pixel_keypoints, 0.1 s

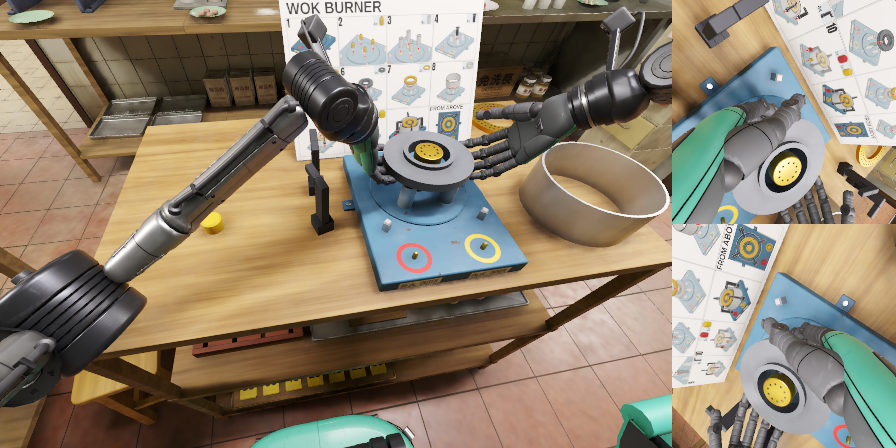R 211 -152 469, -97 -1 26, 25 27 93, 17, tips 69 88 87, 30 116 117, 5 124 124, -19 117 118, -43 99 102. L 115 -147 465, 89 -17 43, 36 -31 -88, 17, tips 69 -88 87, 30 -116 117, 6 -123 124, -19 -116 118, -43 -99 102. Base. Head -10 42. Camera 424, 3 -63 -78

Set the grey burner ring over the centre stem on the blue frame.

R708357511625358521623370492t500500500i499498501m502487505r500500500l500500500 L507372510576359518568371491t500500500i497506502m501503502r500501501l502504501 B500500500
